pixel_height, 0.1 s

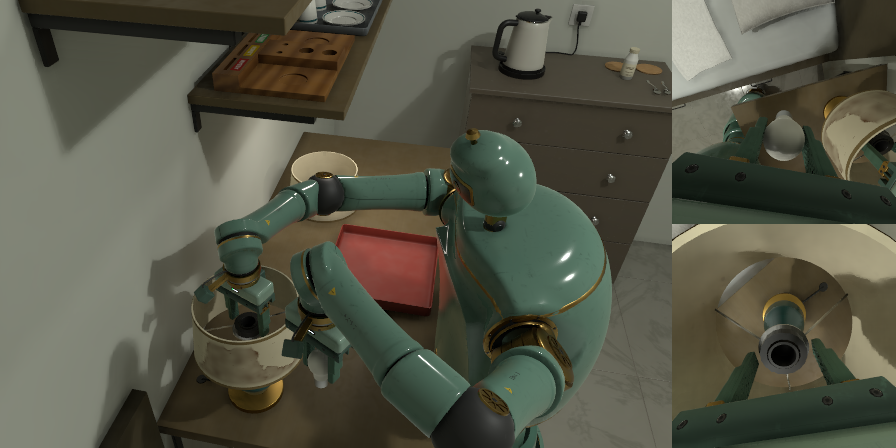R -162 858 769, 1 100 0, -82 1 57, 70. L -13 758 584, 0 100 0, -76 0 65, 43. Base. Camera 1083, 1 62 78, 100 -1 0

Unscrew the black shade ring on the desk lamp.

R248321222500500500500 L320365325500500500493 B500500500
